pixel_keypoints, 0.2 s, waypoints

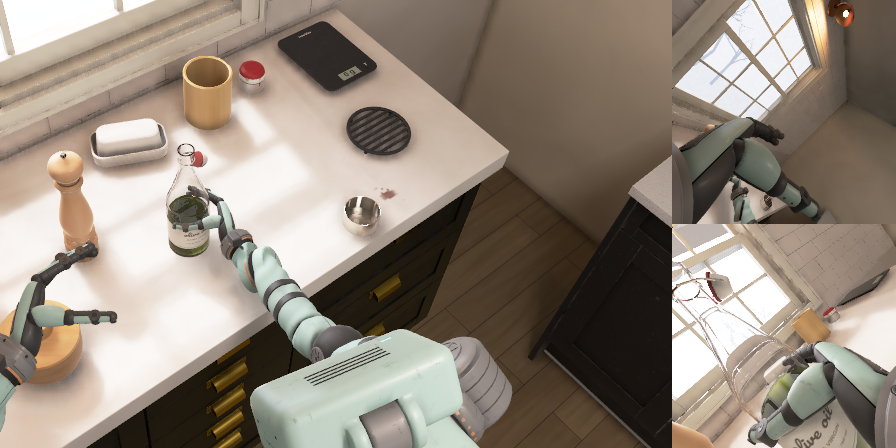R -294 -35 1590, -98 -22 2, 19 -77 62, 80, tips 13 -11 102, 17 85 105, 3 79 105. L -285 71 977, 92 -30 27, 40 78 -49, 81, tips 13 10 103, 18 -89 104, 3 -89 105. Camera 1376, 12 -60 -79

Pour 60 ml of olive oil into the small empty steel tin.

R409492499343497502356448497t500505502i500496502m500494500 L160635500273638500252537500
